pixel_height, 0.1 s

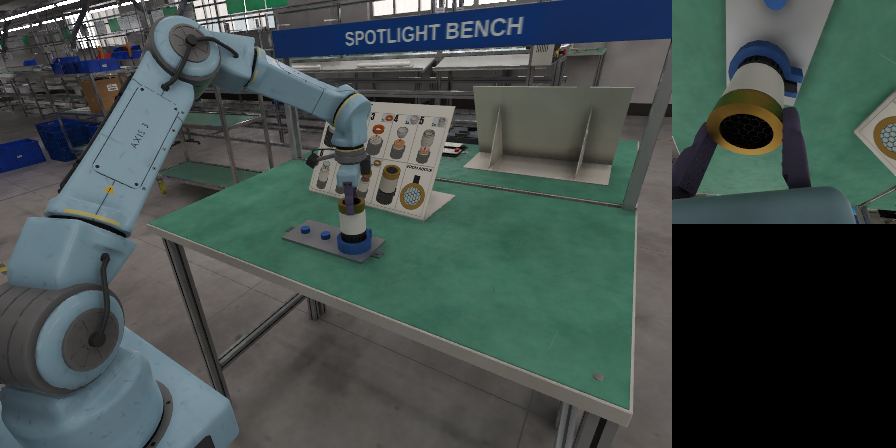R 12 338 784, 1 100 -1, 15 0 99, 59. Base. Camera 457, -4 46 89, 100 8 0

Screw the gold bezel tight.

R352197119500500500494
